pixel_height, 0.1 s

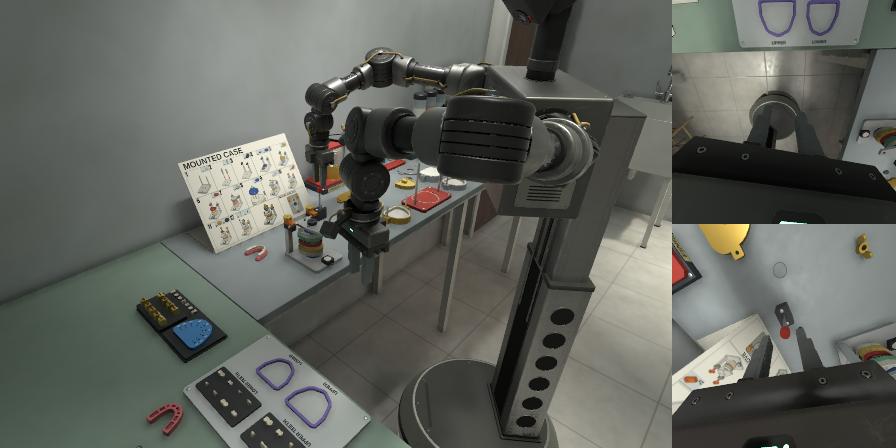R -56 609 1363, 0 100 -1, 57 0 -82, 34. L 48 504 687, 0 100 0, -52 0 86, 32. Base. Camera 755, 0 50 87, 100 0 0

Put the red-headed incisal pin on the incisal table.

R319183134501500500500 L359272251 B500500500
